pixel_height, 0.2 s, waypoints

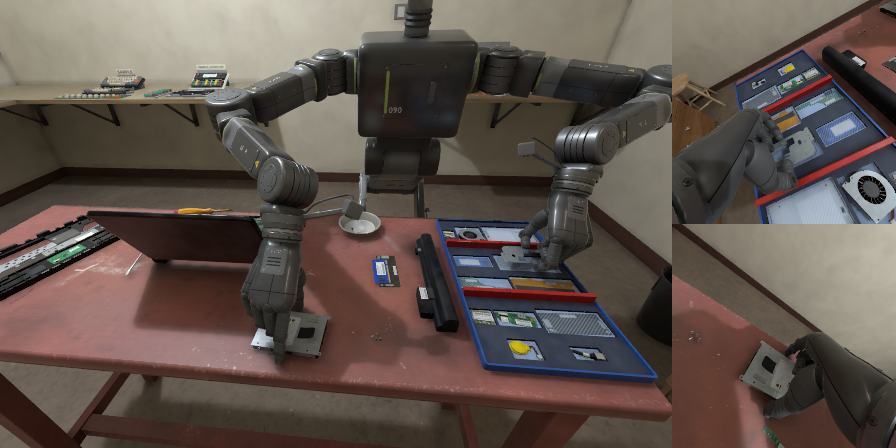R -80 384 305, 0 100 -2, -18 -2 -98, 59, tips 15 -4 125, 15 97 125, 6 43 74, -10 40 66, -22 39 60. L 362 376 453, -24 95 19, 11 -16 98, 19, tips 16 -23 107, 17 -69 108, 6 -44 67, -10 -42 60, -21 -41 54. Base. Camera 399, -1 54 84, 100 2 0

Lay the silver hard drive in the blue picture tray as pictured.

R289326014500500500490t500507500i500492500m500501500r500500500l500500500 L526257023500500500485t500497499i500504499m500500499r500500500l501500500 B500500500
